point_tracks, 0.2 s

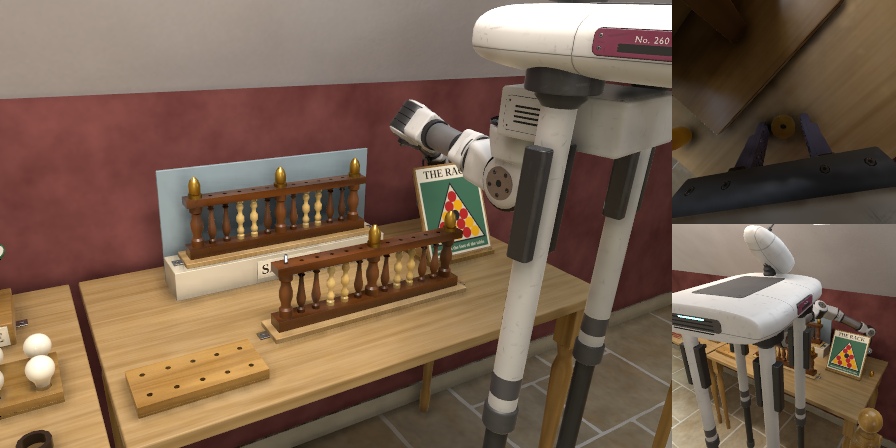R 294 21 1677, -4 99 14, -100 -5 4, 44. Base. Camera 635, 3 -93 -36
0: (435.6, 190.2, 1.661)
1: (443.6, 230.5, 1.676)
2: (422.3, 229.5, 1.679)
base: (0.000, 0.000, 0.000)

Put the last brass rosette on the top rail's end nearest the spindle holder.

0: (436.2, 191.2, 1.662)
1: (439.0, 231.2, 1.677)
2: (428.6, 230.8, 1.679)
base: (0.000, 0.000, -0.001)
